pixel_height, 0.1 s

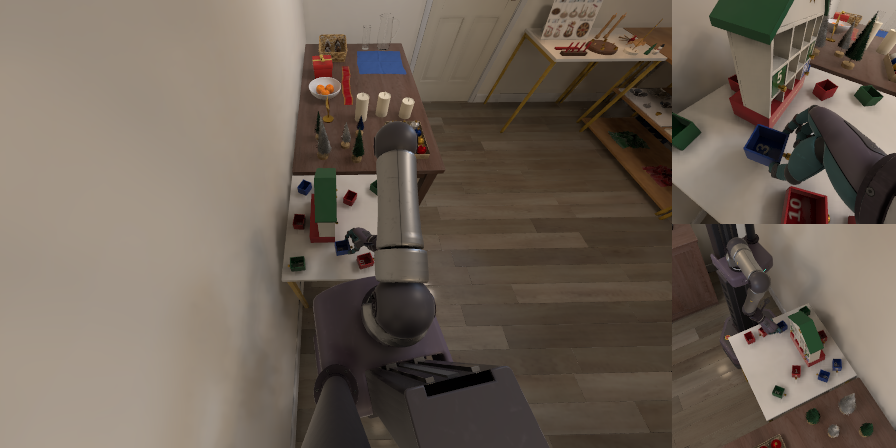R 52 860 391, -47 88 -9, -20 0 98, 29, tips 15 15 124, 16 74 125, 7 43 67, -10 40 60, -21 41 54. Base. Camera 935, 0 87 50, 100 0 0

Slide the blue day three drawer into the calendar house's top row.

R355228112499502504485t501519497i502482496m500500498r500501498l500500498 B500500500
